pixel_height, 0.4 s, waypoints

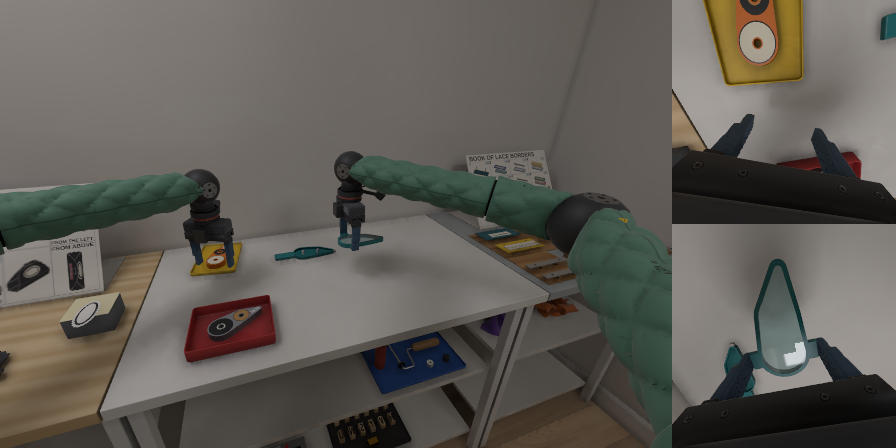R 39 392 764, 0 100 0, 32 0 -95, 85. L -329 421 687, 0 100 0, 99 0 -14, 80. Camera 500, 0 41 91, 100 0 0

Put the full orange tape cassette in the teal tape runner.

R348238108500500500487 L213248057500463500500
